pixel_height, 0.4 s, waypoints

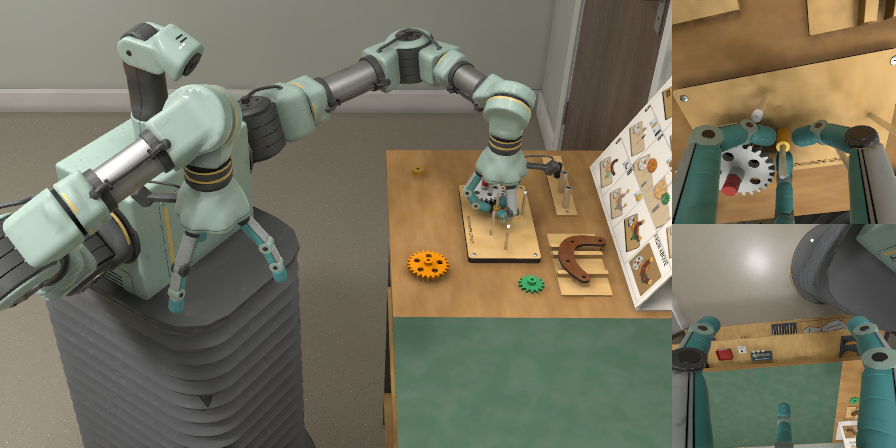R -163 852 967, 0 100 0, 59 0 81, 142, tips 0 -82 147, 71 41 147, -71 41 147. L 297 1141 1455, 0 100 0, 33 0 -95, 20, tips 0 18 132, 16 -9 132, -16 -9 132. Base. Camera 1163, 0 63 78, 100 1 0

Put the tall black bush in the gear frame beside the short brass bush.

R218268311500500500500 L497202044500500500504t500503501i502499500m498499500 B500500500
